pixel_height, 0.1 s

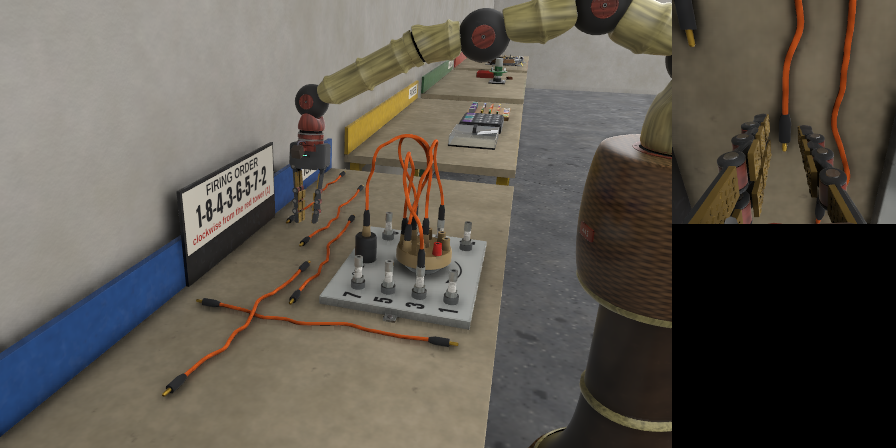R -67 499 1315, -4 99 -13, 95 0 -30, 27. Base. Camera 572, 0 37 93, 100 -1 0

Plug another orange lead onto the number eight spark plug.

R306213073 B500500500
